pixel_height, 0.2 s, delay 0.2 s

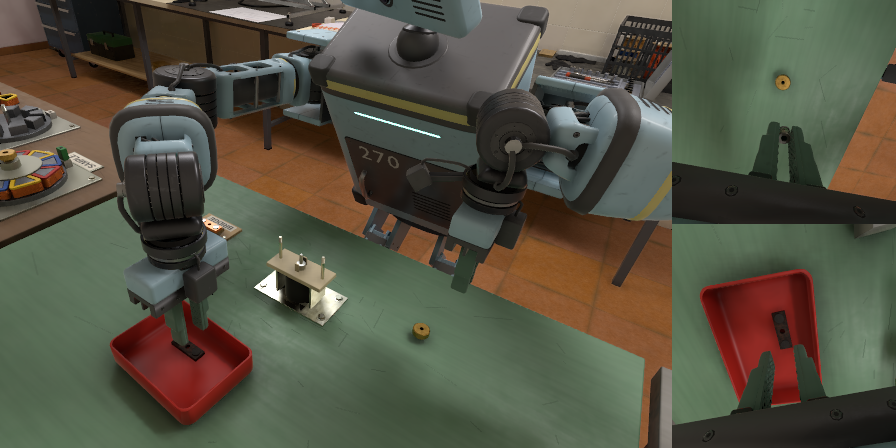R -165 442 385, -1 100 -3, 55 3 83, 23. L 191 373 427, -1 100 1, 53 0 85, 12. Base. Camera 502, 3 57 82, 100 -6 0

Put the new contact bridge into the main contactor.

R196282066500500500500 L462277128500500500496 B500500500
